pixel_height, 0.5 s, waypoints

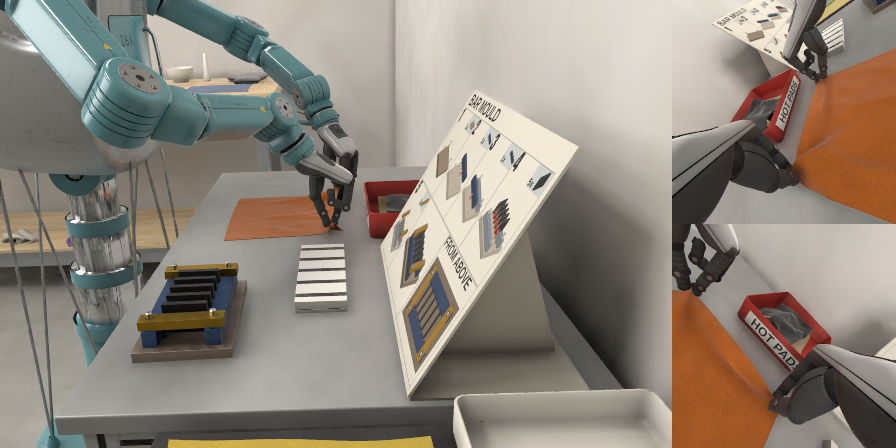R -19 360 1024, -3 100 0, 99 3 10, 0, tips 16 37 124, 17 50 125, 6 45 63. L -2 358 1235, -2 100 0, -71 -2 70, 0, tips 16 -40 125, 16 -53 126, 6 -45 63. Base. Camera 383, -1 34 94, 100 3 0

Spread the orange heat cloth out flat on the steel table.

R332219022500502499500t504533484i507466480m500500500 L340187022500500499500t503465482i507536480m500500501 B500500500
